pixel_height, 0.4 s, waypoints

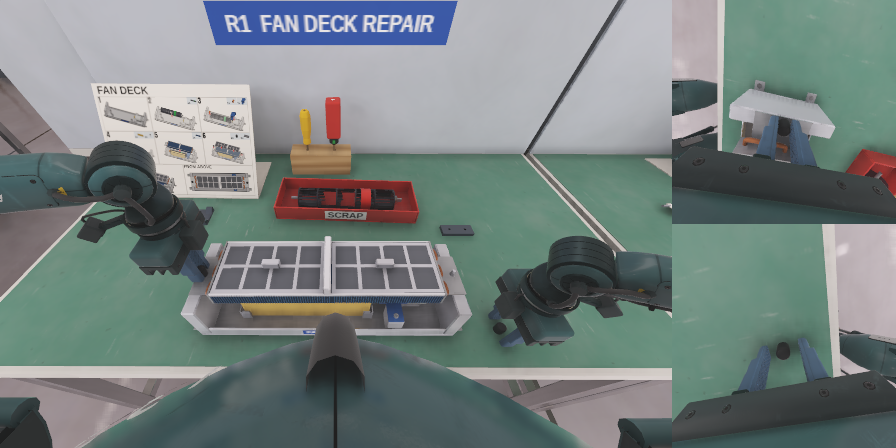R 314 482 181, 0 100 0, 0 0 -100, 40. L -246 385 247, 2 100 1, 0 -1 100, 17. Base. Head 0 47. Camera 497, 0 73 68, 100 0 0

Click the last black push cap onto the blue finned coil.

R501326016500500500462 L199271105500500500483 E501500
